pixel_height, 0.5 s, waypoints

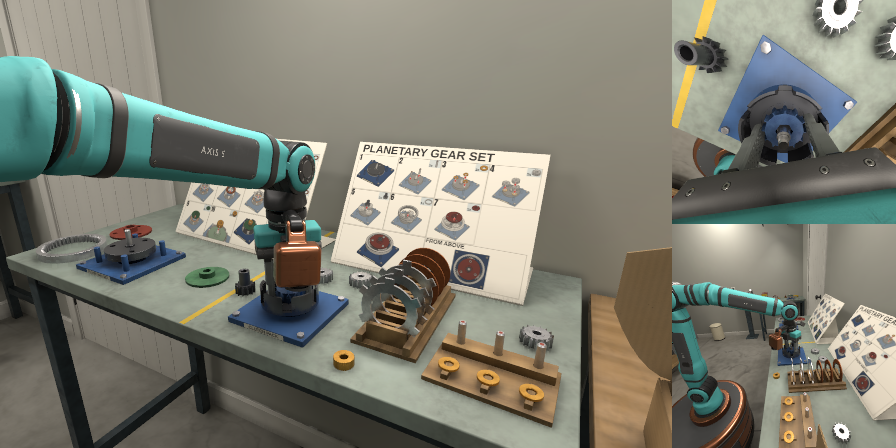R -86 356 681, 0 100 0, 96 0 27, 55. Camera 406, 0 32 95, 100 1 0

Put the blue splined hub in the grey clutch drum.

R289288049500500500511
